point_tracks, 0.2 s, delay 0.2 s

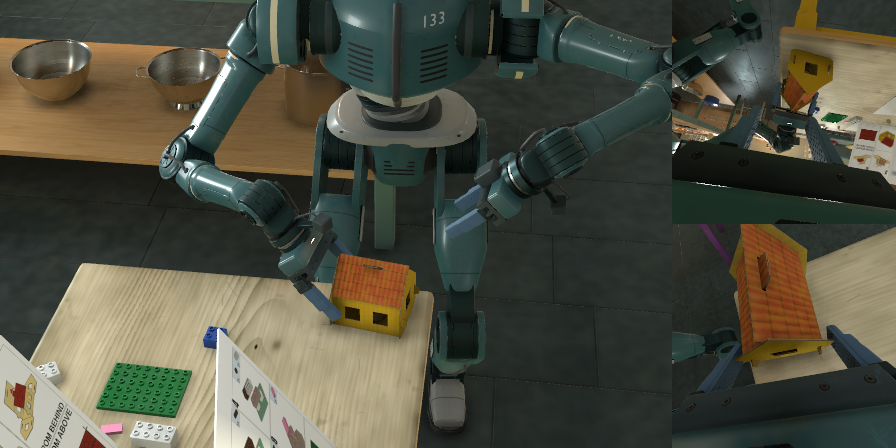R 13 112 1733, 65 70 30, -30 60 -74, 109. L 196 -12 1623, -64 44 63, -30 61 -73, 60. Camera 1967, -3 -78 -62
0: (296.1, 239.5, 1.697)
1: (353.8, 265.0, 1.781)
2: (331.0, 314.2, 1.685)
10: (515.1, 179.9, 1.548)
11: (452.9, 230.9, 1.594)
12: (463.5, 200.1, 1.653)

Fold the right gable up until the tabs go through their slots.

0: (293.4, 236.7, 1.695)
1: (351.3, 262.4, 1.779)
2: (328.0, 311.7, 1.683)
10: (515.8, 179.8, 1.549)
11: (453.7, 230.7, 1.595)
12: (464.3, 200.0, 1.654)
